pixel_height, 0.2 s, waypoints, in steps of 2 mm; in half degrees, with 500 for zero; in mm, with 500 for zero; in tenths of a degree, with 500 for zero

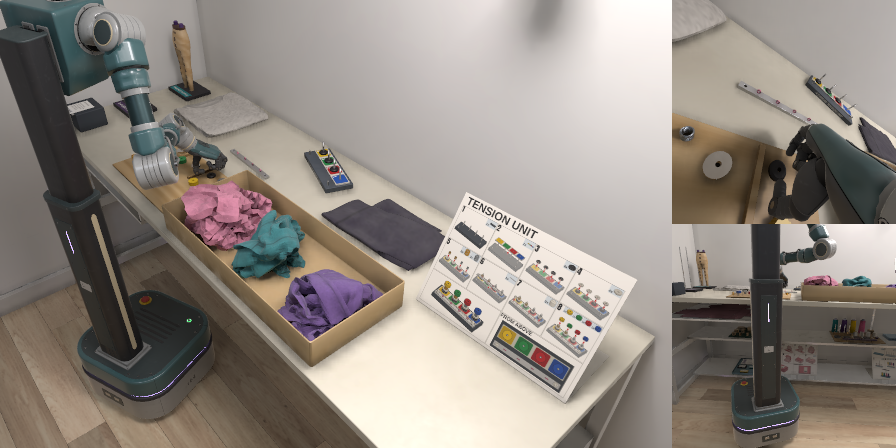R -419 1005 1618, 0 100 0, 92 0 39, 22, tips 16 21 107, 17 73 107, 6 44 74, -10 40 66, -22 39 59. Base. Camera 1827, 0 60 80, 100 0 0

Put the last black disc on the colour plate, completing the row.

R210173410500500500501t500500500i500500500m500500500r500500500l500500500 B500500500
